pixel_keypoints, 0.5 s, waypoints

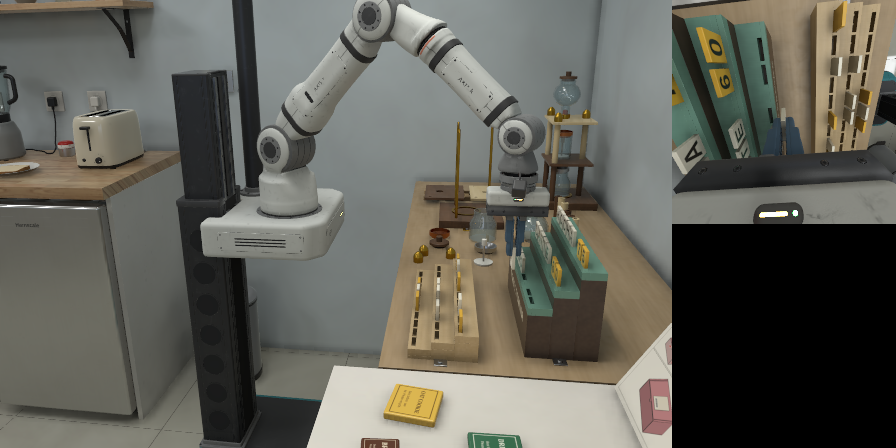R 347 49 1166, 3 95 31, -98 -3 18, 5. Base. Camera 577, -3 -95 -31

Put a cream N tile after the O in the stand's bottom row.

R691457506692545507683545506 B500500500
